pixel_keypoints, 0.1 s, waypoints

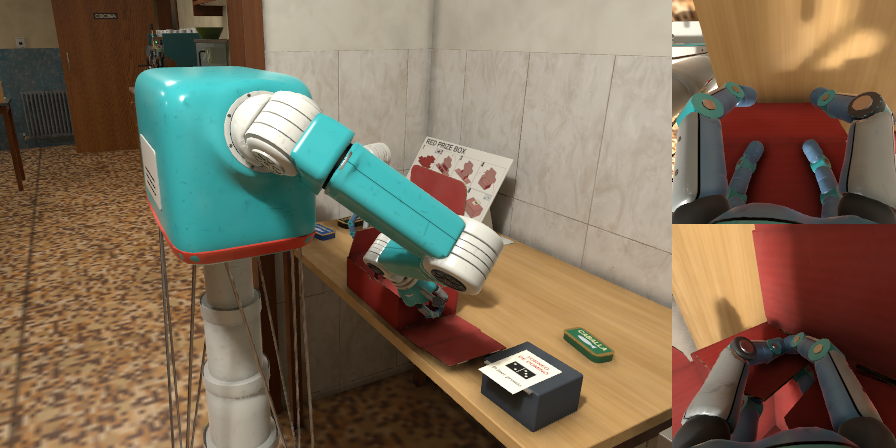R 225 188 1186, 59 59 55, -79 29 54, 0, tips 0 -5 121, 6 0 123, 0 8 122, -8 0 122. L 91 39 1378, 0 94 33, 34 -32 89, 63, tips 0 38 123, 39 0 123, 0 -38 123, -35 0 123. Base. Camera 607, -1 -94 -34

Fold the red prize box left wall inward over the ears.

R570592500601630502596632499t500525478i462500461m500465465r535500466 L540453481542513481534528485t500496500i495500500m500505500r505500500 B500500500
